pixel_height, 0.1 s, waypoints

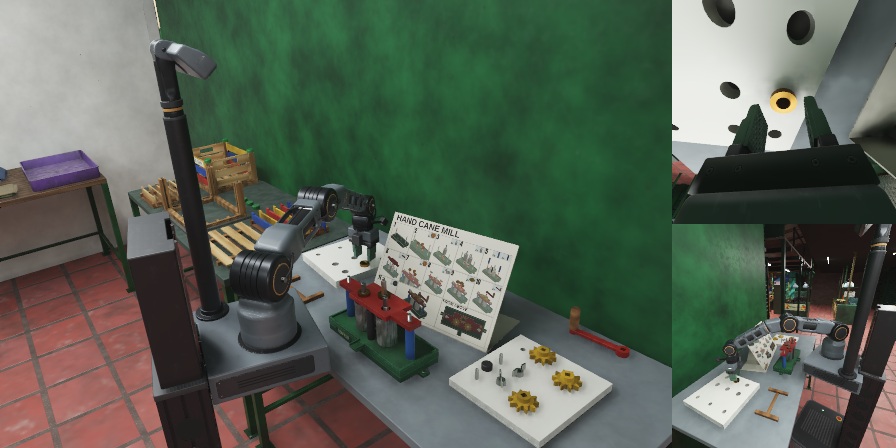R 40 847 1655, 0 100 -1, 78 0 -62, 47. Base. Camera 918, -3 40 92, 100 7 0

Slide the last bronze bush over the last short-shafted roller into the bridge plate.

R363258053500501500500
